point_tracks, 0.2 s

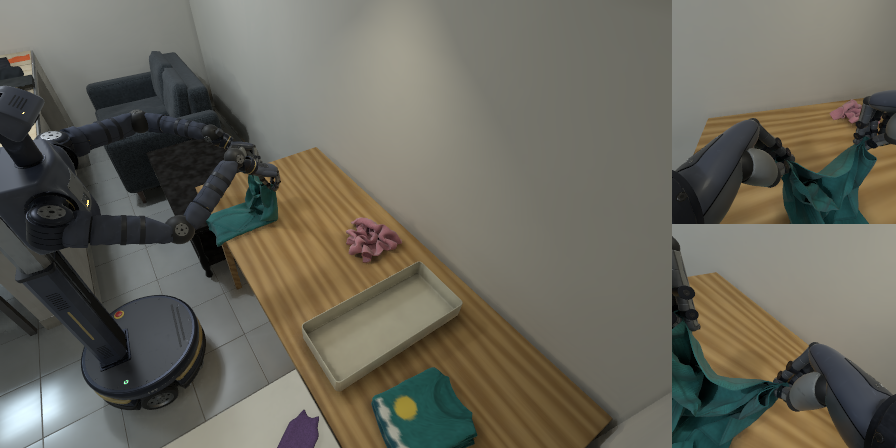R -262 -156 1472, 9 68 73, 84 -44 31, 0, tips 15 40 124, 22 52 126, 2 47 125, -12 47 122, -27 49 110. L -349 -251 1570, 42 89 17, -84 45 -31, 0, tips 12 -44 123, 22 -50 126, 3 -51 128, -12 -47 122, -28 -86 110. Base. Camera 1896, 0 -72 -69
0: (263.3, 160.7, 1.384)
1: (268.0, 185.5, 1.469)
2: (272.5, 183.4, 1.475)
3: (0.015, 0.040, 0.124)
4: (0.022, 0.052, 0.126)
5: (0.002, 0.047, 0.125)
6: (-0.012, 0.047, 0.122)
7: (-0.027, 0.049, 0.110)
10: (241.5, 139.1, 1.549)
11: (252.2, 165.9, 1.567)
12: (256.4, 164.0, 1.573)
13: (0.012, -0.044, 0.123)
14: (0.022, -0.050, 0.126)
15: (0.003, -0.051, 0.128)
16: (-0.012, -0.047, 0.122)
17: (-0.028, -0.086, 0.110)
base: (0.000, 0.000, 0.000)

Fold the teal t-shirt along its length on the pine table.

0: (262.5, 161.0, 1.383)
1: (267.3, 185.8, 1.468)
2: (271.7, 183.8, 1.474)
3: (0.021, 0.078, 0.103)
4: (0.018, 0.027, 0.113)
5: (0.006, 0.036, 0.119)
7: (-0.027, 0.048, 0.110)
10: (240.8, 139.2, 1.549)
11: (251.5, 166.0, 1.566)
12: (255.7, 164.2, 1.573)
13: (0.020, -0.077, 0.104)
14: (0.018, -0.026, 0.114)
15: (0.005, -0.036, 0.119)
16: (-0.012, -0.048, 0.122)
base: (0.002, 0.000, 0.000)
